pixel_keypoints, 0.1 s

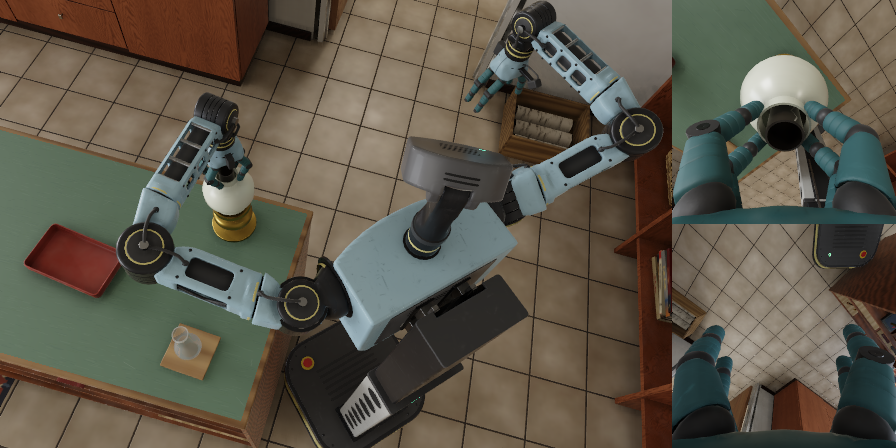R 390 -322 1267, -10 45 89, -86 41 -31, 112, tips 19 -66 131, 19 66 131, -19 66 131, -19 -66 131. L -255 -115 1197, -10 45 89, 86 -41 31, 37, tips 19 27 131, 19 -27 131, -19 -25 131, -19 24 131. Base. Camera 1287, 10 -45 -89

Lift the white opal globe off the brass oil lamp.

R676250500676291500636318500 L382352446397397449379407452t500490497i500516495m500516495r500484495 B500500500
